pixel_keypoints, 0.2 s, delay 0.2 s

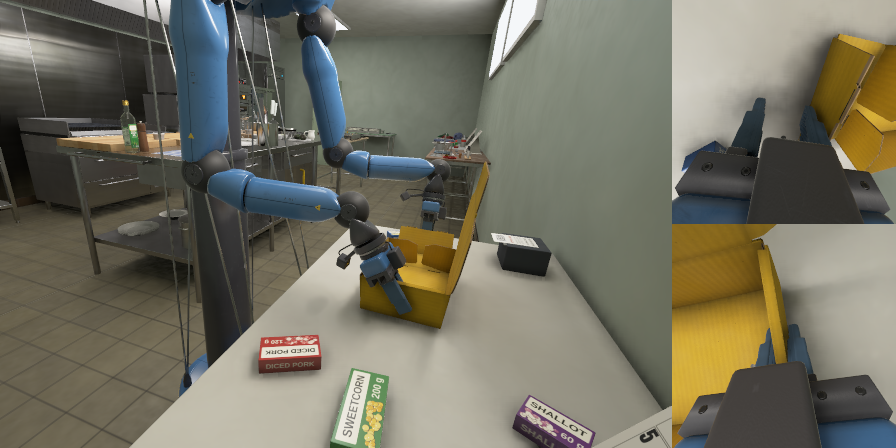R 141 165 673, 49 87 6, -39 28 -88, 13. L 279 56 1021, -17 98 1, -34 -5 -94, 43. Base. Camera 400, 5 -95 -32

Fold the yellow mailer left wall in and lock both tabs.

R538545502567615495565624507 L595464497588515469589522478 B500500500
